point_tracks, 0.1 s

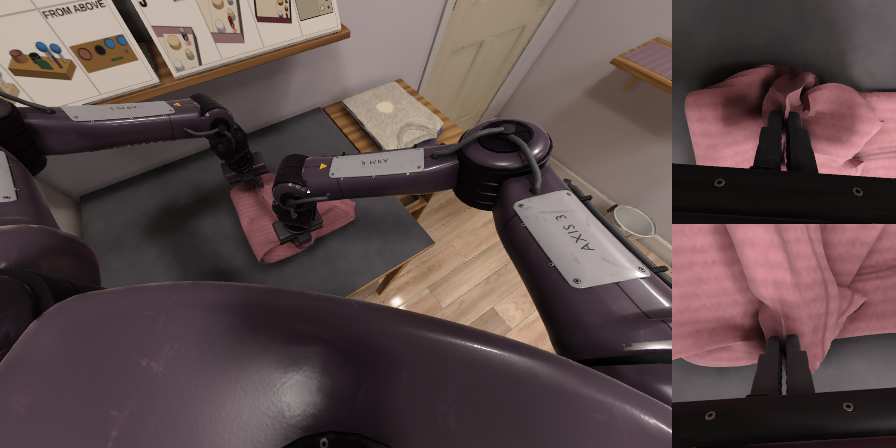R -102 33 658, -12 31 94, 89 -39 24, 4. L -253 -129 744, -3 26 96, 93 -35 13, 4. Base. Head 11 62. Camera 658, 0 -47 -88
0: (296.9, 221.4, 0.545)
1: (294.3, 236.6, 0.655)
2: (302.2, 233.2, 0.661)
10: (241.4, 162.5, 0.628)
11: (258.4, 180.8, 0.745)
12: (250.9, 183.3, 0.742)
base: (0.000, 0.000, 0.000)
head: (0.198, 1.081)

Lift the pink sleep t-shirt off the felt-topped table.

0: (297.0, 221.4, 0.545)
1: (292.0, 237.7, 0.654)
2: (304.6, 232.2, 0.663)
10: (241.7, 162.7, 0.629)
11: (260.8, 180.2, 0.747)
12: (249.0, 184.2, 0.742)
base: (0.000, 0.000, -0.001)
